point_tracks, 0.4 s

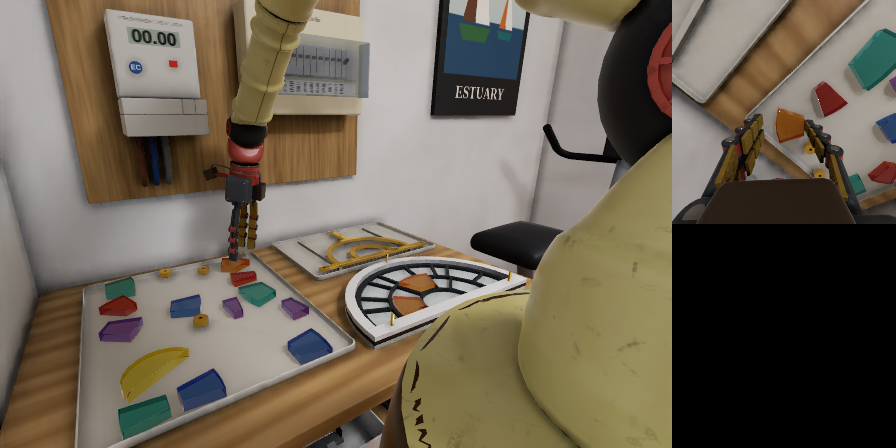R -230 54 847, -15 92 35, -13 33 -93, 65. Base. Camera 361, 0 -96 -30
0: (242.1, 198.0, 0.805)
1: (245.9, 238.7, 0.887)
2: (232.2, 252.7, 0.807)
base: (0.000, 0.000, 0.000)

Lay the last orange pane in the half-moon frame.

0: (234.1, 205.5, 0.804)
1: (238.7, 245.6, 0.886)
2: (224.3, 260.3, 0.806)
